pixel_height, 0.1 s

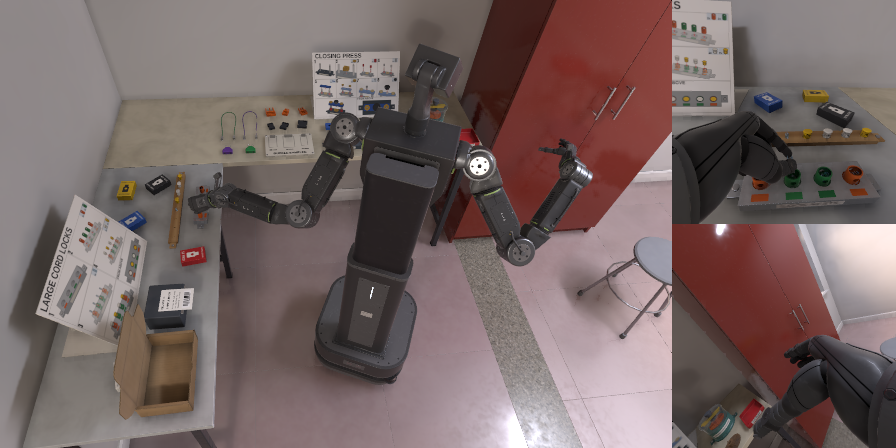R 811 943 1186, -44 32 84, 88 -1 47, 81, tips 13 -10 103, 18 89 104, 3 90 105, -11 90 102, -24 88 86. L -453 1245 1130, -27 75 61, 92 0 40, 0, tips 13 -31 104, 14 -47 105, 6 -36 58, -8 -35 51, -18 -34 46. Base. Camera 1309, 5 77 64, 100 -6 0

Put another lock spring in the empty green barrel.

R551144366500500500500 L198200060501501500500t501495499i501505499m500499498r499500499l500500499
